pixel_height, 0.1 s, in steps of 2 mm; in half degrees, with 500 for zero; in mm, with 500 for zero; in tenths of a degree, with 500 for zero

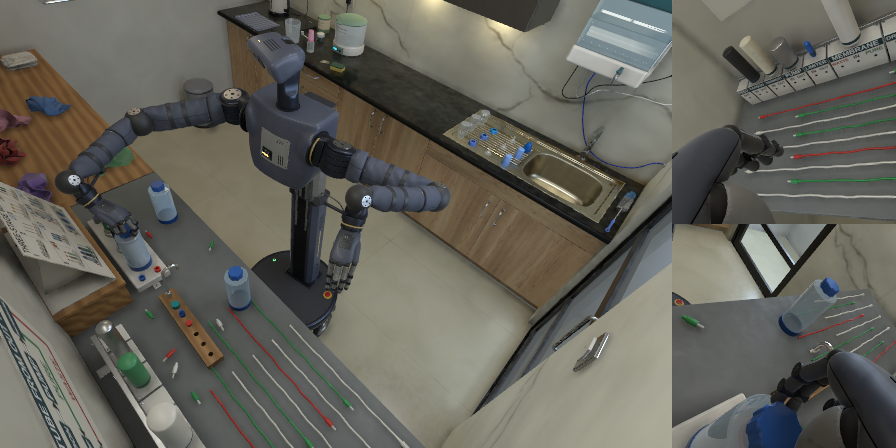R -604 1016 828, 0 100 0, 98 0 -22, 44, tips 15 14 124, 24 72 126, 7 73 126, -10 40 66, -22 39 59. L 91 868 612, 0 100 0, 25 0 97, 96, tips 15 12 123, 21 -106 124, 4 -106 125, -13 -107 122, -28 -104 102. Base. Camera 2079, 8 74 67, 99 -11 0

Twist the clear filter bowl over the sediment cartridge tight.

R124229531500538500482t502525495i498490497m499487495r500500497l501500498 L334269605500500500500 B500500500
